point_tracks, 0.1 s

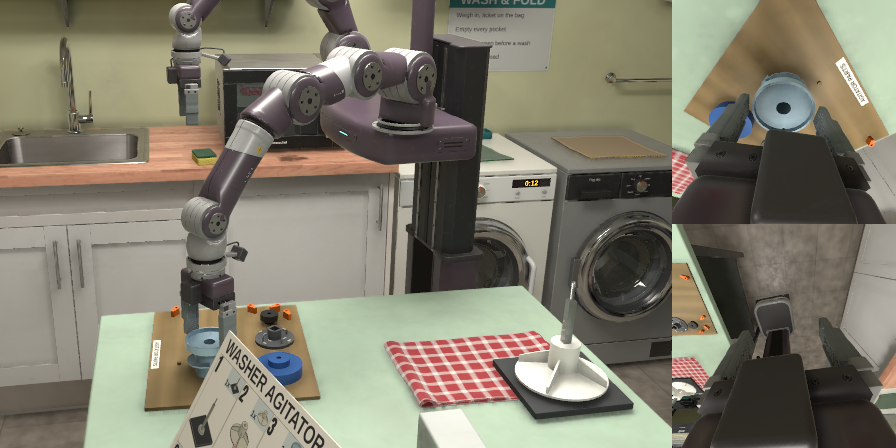R -349 -258 1894, -3 94 34, -32 -33 89, 94. L -229 201 1439, -3 94 34, -72 -25 64, 94. Base. Camera 761, 2 -94 -34
0: (185.9, 63.3, 1.853)
1: (191.6, 119.5, 1.843)
2: (184.1, 109.4, 1.944)
10: (206.0, 273.1, 1.398)
11: (188.8, 323.8, 1.475)
12: (228.0, 345.5, 1.402)
base: (0.000, 0.000, 0.000)

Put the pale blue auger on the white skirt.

0: (186.0, 63.2, 1.853)
1: (191.7, 119.4, 1.843)
2: (184.2, 109.3, 1.945)
10: (206.1, 276.4, 1.401)
11: (188.6, 326.8, 1.478)
12: (227.8, 348.7, 1.404)
